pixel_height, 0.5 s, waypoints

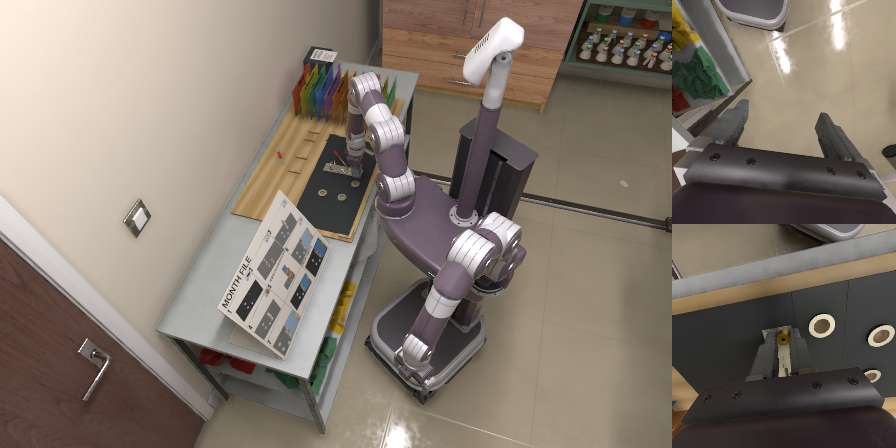R -9 1453 1289, -1 100 0, -32 0 -95, 20. L 128 1368 445, 0 100 0, 66 0 -75, 94. Base. Camera 1482, -5 81 58, 100 6 0

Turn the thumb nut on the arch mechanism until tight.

R360172029500499501500 L412375114 B500500500
